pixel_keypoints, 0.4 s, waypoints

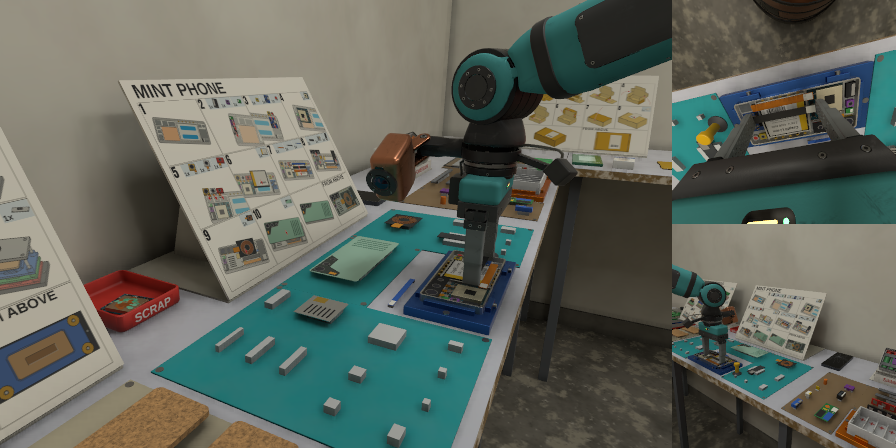R 192 50 617, 0 95 31, -47 28 -84, 85. Camera 275, 0 -95 -31

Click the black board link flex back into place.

R651428501648543496633580508
